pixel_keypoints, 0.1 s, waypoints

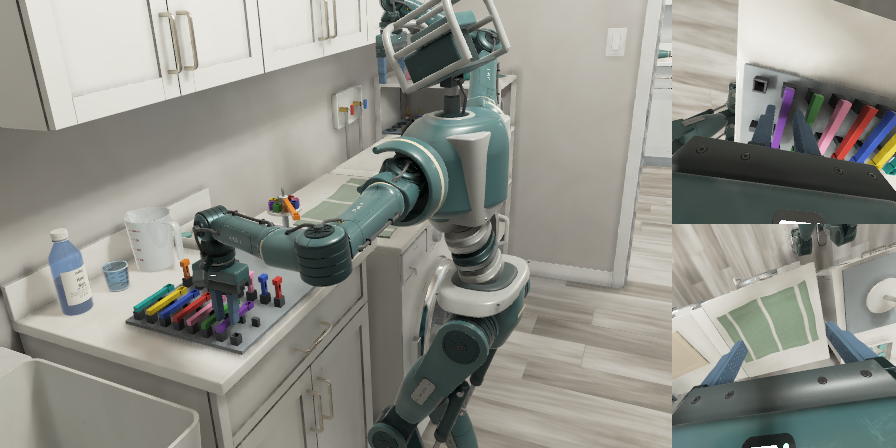R 165 -432 1742, 6 93 37, -53 35 -77, 110. L -227 192 1241, 6 92 38, -89 -13 44, 26. Base. Camera 680, -6 -93 -37

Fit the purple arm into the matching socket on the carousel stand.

R554215500 L384561502382635502400642502 B500500500
